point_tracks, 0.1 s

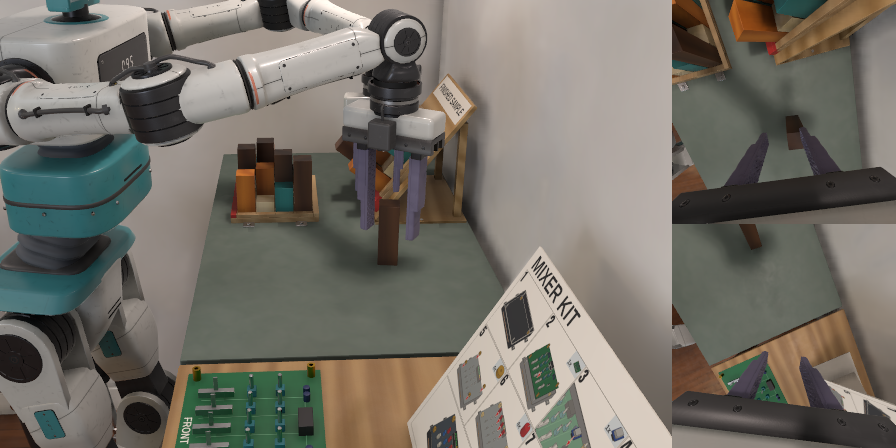R 75 0 1069, -1 91 42, 87 21 -44, 58. L 77 -75 1427, -2 94 34, 100 3 -3, 58. Camera 675, 1 -91 -42
0: (391.8, 141.2, 1.019)
1: (363.8, 217.6, 1.087)
2: (414.4, 229.3, 1.052)
10: (378.6, 119.3, 1.387)
11: (397.4, 183.5, 1.426)
12: (355.3, 182.4, 1.429)

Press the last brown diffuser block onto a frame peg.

0: (391.8, 141.2, 1.020)
1: (363.7, 217.5, 1.087)
2: (414.3, 229.2, 1.052)
10: (388.6, 123.8, 1.373)
11: (407.8, 189.1, 1.409)
12: (365.2, 188.1, 1.412)
